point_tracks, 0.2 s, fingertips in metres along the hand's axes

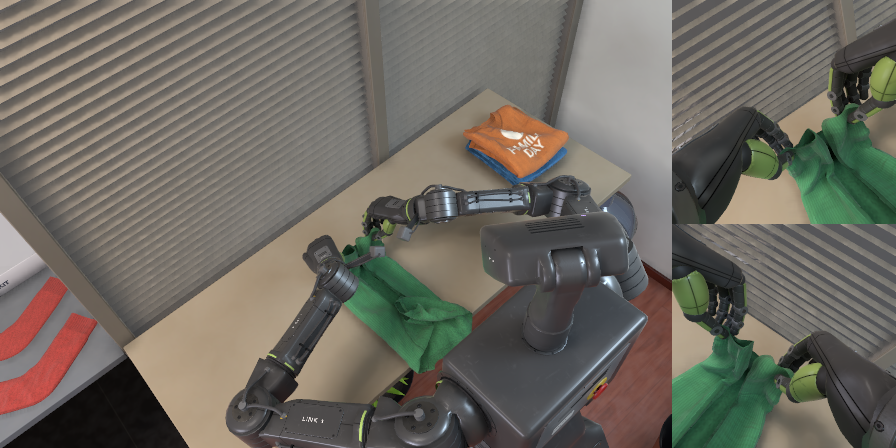R 90 27 1467, -21 61 77, -77 -59 25, 0, tips 16 43 123, 22 58 126, 4 56 124, -13 51 122, -27 54 110. L -3 84 1430, 17 31 94, 50 79 -35, 0, tips 16 -42 123, 21 -57 125, 3 -56 125, -12 -51 122, -28 -53 110. Base. Camera 1290, -12 -60 -79
0: (387.0, 202.4, 1.375)
1: (376.3, 236.9, 1.464)
2: (369.7, 231.9, 1.469)
3 thumb: (0.016, 0.043, 0.123)
4 index: (0.022, 0.058, 0.126)
5 middle: (0.004, 0.056, 0.124)
6 ring: (-0.013, 0.051, 0.122)
7 little: (-0.027, 0.054, 0.110)
10: (324.1, 245.1, 1.317)
11: (335.9, 262.8, 1.426)
12: (331.6, 255.8, 1.433)
13 thumb: (0.016, -0.042, 0.123)
14 index: (0.021, -0.057, 0.125)
15 middle: (0.003, -0.056, 0.125)
16 ring: (-0.012, -0.051, 0.122)
17 little: (-0.028, -0.053, 0.110)
base: (0.000, 0.000, 0.000)

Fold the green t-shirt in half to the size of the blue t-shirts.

0: (386.1, 202.0, 1.377)
1: (375.6, 236.5, 1.467)
2: (369.0, 231.5, 1.472)
3 thumb: (0.016, 0.052, 0.119)
4 index: (0.021, 0.049, 0.123)
5 middle: (0.004, 0.054, 0.123)
7 little: (-0.027, 0.053, 0.110)
10: (323.4, 244.7, 1.320)
11: (335.2, 262.4, 1.429)
12: (330.9, 255.4, 1.436)
13 thumb: (0.017, -0.051, 0.119)
14 index: (0.020, -0.049, 0.122)
15 middle: (0.004, -0.053, 0.124)
base: (-0.014, 0.000, 0.000)
